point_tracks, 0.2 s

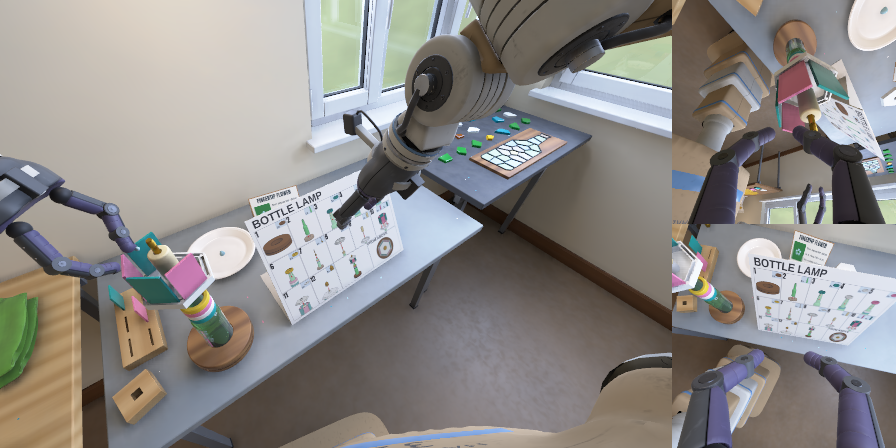R 34 -19 424, -29 43 85, 71 -50 50, 46, tips 0 -31 146, 0 31 147. L -299 42 359, 45 64 62, 0 -70 71, 19, tips 0 18 146, 0 -18 146. Base. Head -20 45. Camera 678, 0 -71 -71
0: (392.0, 165.2, 0.321)
1: (342.0, 221.4, 0.407)
2: (369.5, 201.9, 0.440)
3: (0.000, -0.031, 0.146)
4: (0.000, 0.031, 0.147)
10: (7.0, 191.0, 0.284)
11: (123.6, 242.8, 0.373)
12: (106.3, 265.5, 0.345)
13: (0.000, 0.018, 0.146)
14: (0.000, -0.018, 0.146)
base: (0.000, 0.000, 0.000)
head: (-0.348, 0.784)

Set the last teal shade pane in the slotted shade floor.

0: (392.4, 165.2, 0.322)
1: (342.3, 221.4, 0.408)
2: (369.7, 201.9, 0.440)
4: (0.000, 0.032, 0.146)
10: (3.6, 186.5, 0.306)
11: (110.5, 238.2, 0.398)
12: (91.1, 260.0, 0.370)
14: (0.000, -0.019, 0.146)
base: (0.000, 0.000, 0.001)
head: (-0.345, 0.784)
